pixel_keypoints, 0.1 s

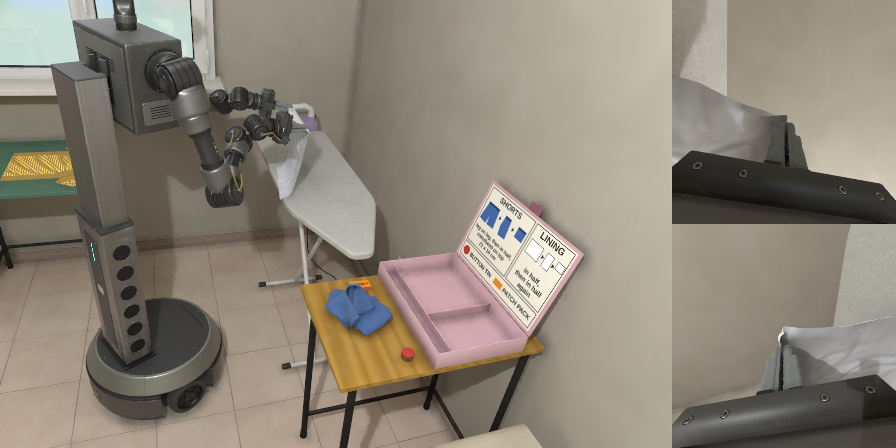R -125 -367 1867, 76 -12 64, -23 88 43, 2. L -196 -491 2053, 94 9 33, 25 -84 -48, 2. Base. Camera 1049, 9 -84 -53

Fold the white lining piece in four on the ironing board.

R441355500467354501466358499 L425318500453323502452327499 B500500500
